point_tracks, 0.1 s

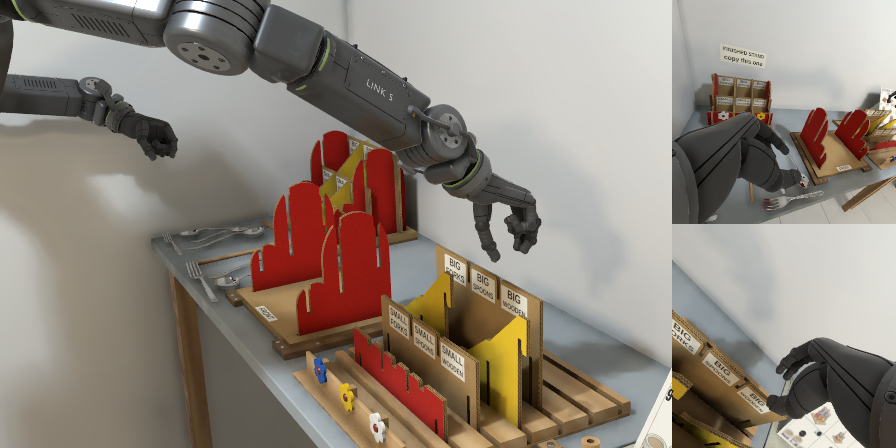R 224 32 1176, 18 94 28, 88 -28 37, 28, tips 13 19 104, 20 60 105, 6 60 105, -8 34 55, -18 33 50. L -336 -135 1746, 35 77 -53, -91 13 -40, 14, tips 13 -21 105, 13 -57 106, 5 -37 62, -8 -34 55, -18 -33 50. Base. Camera 612, -6 -95 -31
0: (494.8, 158.8, 1.142)
1: (491.7, 252.9, 1.167)
2: (521.6, 242.2, 1.185)
3: (0.013, 0.019, 0.104)
4: (0.020, 0.060, 0.105)
5: (0.006, 0.060, 0.105)
6: (-0.008, 0.034, 0.055)
7: (-0.018, 0.033, 0.050)
10: (146.6, 109.3, 1.810)
11: (152.8, 154.2, 1.740)
12: (169.9, 152.4, 1.753)
13: (0.013, -0.021, 0.105)
14: (0.013, -0.057, 0.106)
15: (0.005, -0.037, 0.062)
16: (-0.008, -0.034, 0.055)
17: (-0.018, -0.033, 0.050)
base: (0.000, 0.000, 0.000)

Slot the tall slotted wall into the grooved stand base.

0: (496.7, 160.0, 1.145)
1: (493.3, 253.9, 1.169)
2: (523.2, 243.3, 1.187)
5: (0.005, 0.060, 0.106)
10: (148.4, 109.8, 1.811)
11: (154.4, 154.6, 1.741)
12: (171.8, 152.9, 1.755)
14: (0.013, -0.057, 0.105)
15: (0.006, -0.036, 0.063)
16: (-0.009, -0.034, 0.055)
17: (-0.018, -0.032, 0.050)
